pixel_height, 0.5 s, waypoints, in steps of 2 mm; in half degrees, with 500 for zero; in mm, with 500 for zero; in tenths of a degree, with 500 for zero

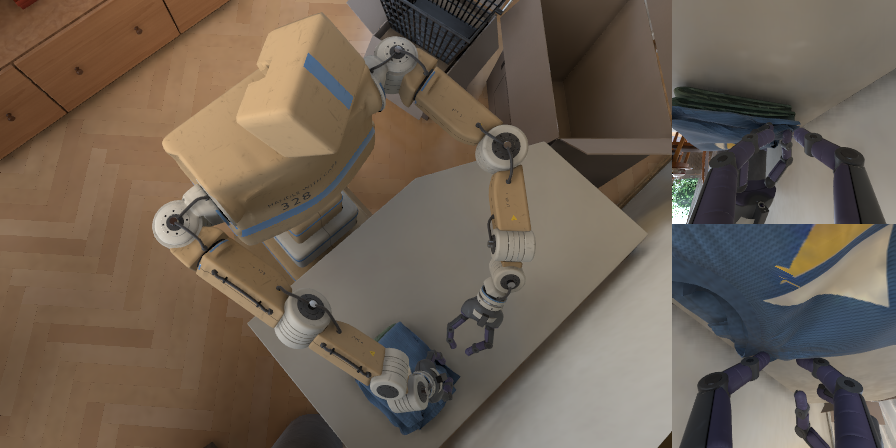R 249 1152 -43, 52 84 16, -29 0 96, 30, tips 0 -25 146, 0 22 146. L 289 1127 13, -28 71 -65, 92 0 -40, 21, tips 0 19 146, 0 -19 147. Base. Camera 1941, -1 96 28, 100 2 0

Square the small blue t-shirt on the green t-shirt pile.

R445370399500500500503t500499500i500503500 L462345409501498499504t500502500i500498500 B500500500
